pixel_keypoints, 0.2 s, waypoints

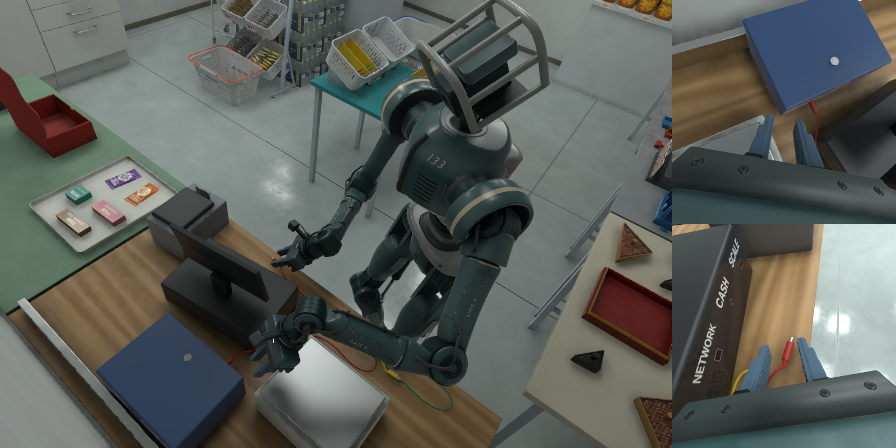R -177 105 1304, -75 25 62, 31 -69 66, 37. L -173 313 940, -59 64 49, -28 -73 62, 27. Base. Camera 1080, 10 -67 -74

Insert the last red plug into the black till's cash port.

R469539506438562506446541506 L450667500 B500500500
